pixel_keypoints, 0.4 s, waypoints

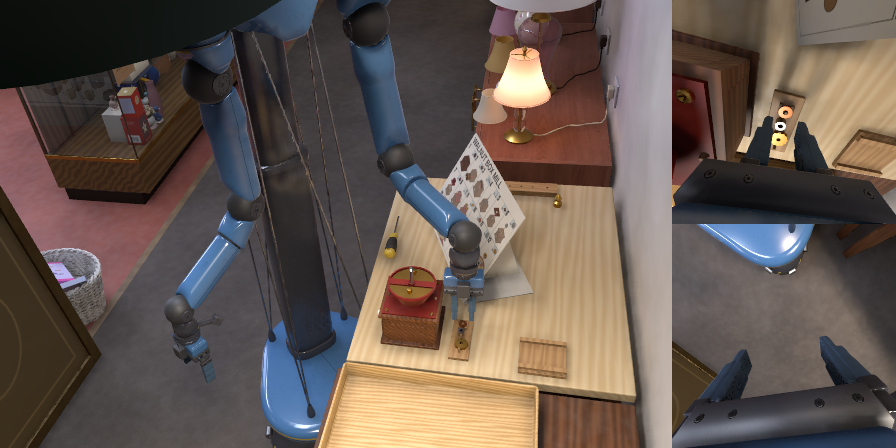R -377 395 1859, 10 78 61, 70 38 -60, 94. L 319 225 1695, 7 88 47, 98 4 -21, 31. Base. Camera 2111, -10 -78 -61

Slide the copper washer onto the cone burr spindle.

R353667500 L626585511635645511615643511 B500500500
